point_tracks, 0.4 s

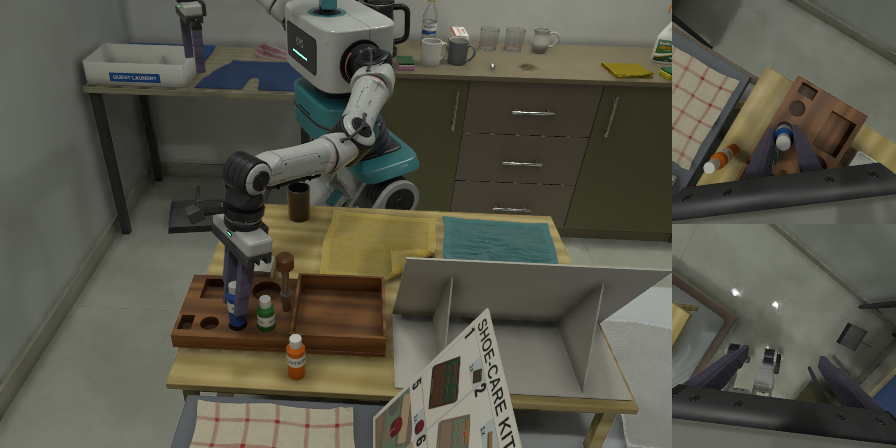R -402 -465 1649, -2 83 56, -42 -52 75, 128. L -184 143 1061, -15 87 47, -59 -46 66, 31. Base. Camera 809, 2 -83 -56
0: (188.4, 16.3, 1.582)
1: (200.1, 67.8, 1.594)
2: (187.7, 51.9, 1.704)
10: (239.4, 245.3, 1.005)
11: (227.9, 293.8, 1.078)
12: (241.1, 308.9, 1.044)
base: (0.000, 0.000, 0.000)

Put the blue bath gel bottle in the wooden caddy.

0: (188.4, 16.3, 1.582)
1: (200.1, 67.8, 1.594)
2: (187.7, 51.9, 1.705)
10: (239.6, 246.8, 1.006)
11: (228.3, 295.4, 1.078)
12: (240.7, 309.8, 1.046)
